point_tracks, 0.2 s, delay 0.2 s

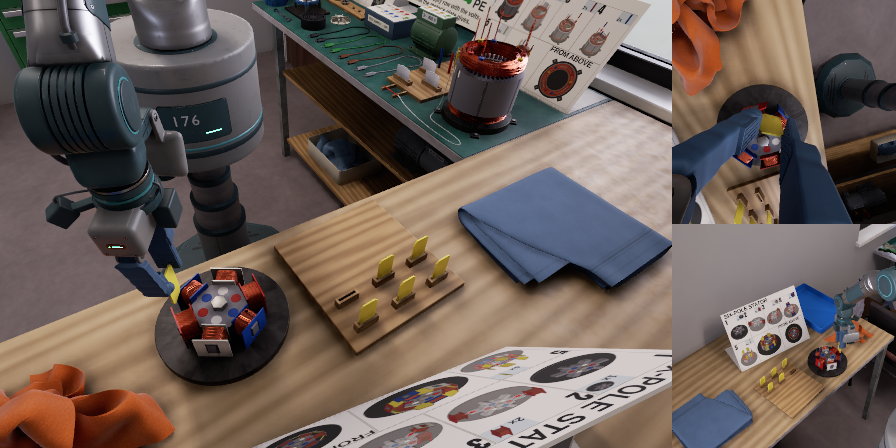R -230 54 547, -4 62 78, 0 -78 62, 29. Camera 1358, 3 -70 -71
0: (134.5, 204.7, 0.453)
1: (160.7, 278.6, 0.531)
2: (170.0, 248.3, 0.562)

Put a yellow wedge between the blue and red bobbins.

0: (139.7, 218.4, 0.467)
1: (165.1, 286.5, 0.547)
2: (172.9, 260.0, 0.574)
